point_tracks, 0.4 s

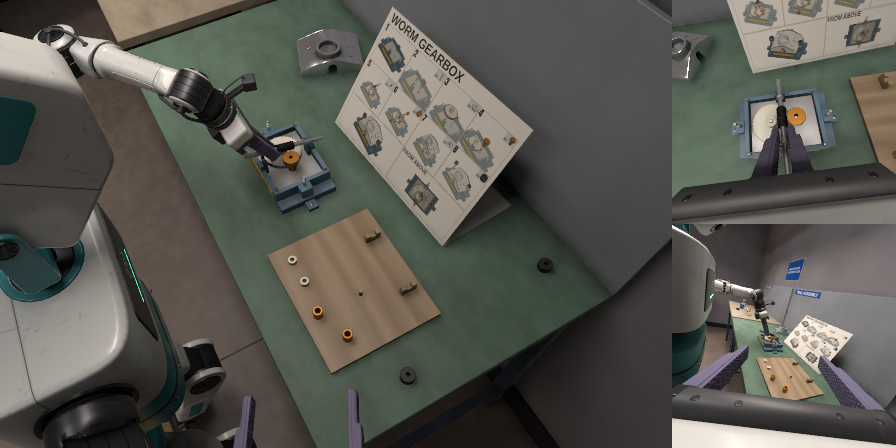R -46 236 684, 0 -77 64, 99 -10 -12, 128. L -142 -159 1130, 43 28 86, 48 73 -48, 16. Base. Camera 936, -2 -54 -84
0: (295.3, 505.2, 0.607)
1: (245.0, 406.6, 0.693)
2: (355.5, 399.6, 0.675)
10: (236.6, 125.1, 1.027)
11: (273.0, 155.3, 1.121)
12: (265.9, 144.2, 1.138)
base: (0.000, 0.000, 0.000)

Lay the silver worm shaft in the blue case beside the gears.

0: (295.2, 505.3, 0.607)
1: (245.0, 406.7, 0.693)
2: (355.5, 399.7, 0.675)
10: (237.0, 126.6, 1.030)
11: (271.7, 154.0, 1.128)
12: (267.8, 147.9, 1.138)
